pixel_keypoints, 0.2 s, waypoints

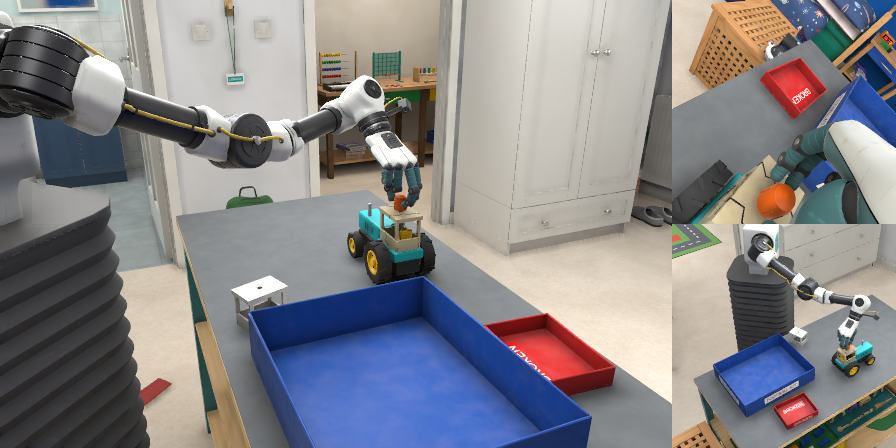R 132 -53 1169, 2 93 36, 58 28 -76, 33, tips 15 23 124, 24 70 125, 6 71 125, -10 40 66, -21 39 59. Base. Camera 561, -2 -93 -37

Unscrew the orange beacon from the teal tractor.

R564375500555456498570465502t500504501i500495500m500496501r500500500l500500500 B500500500
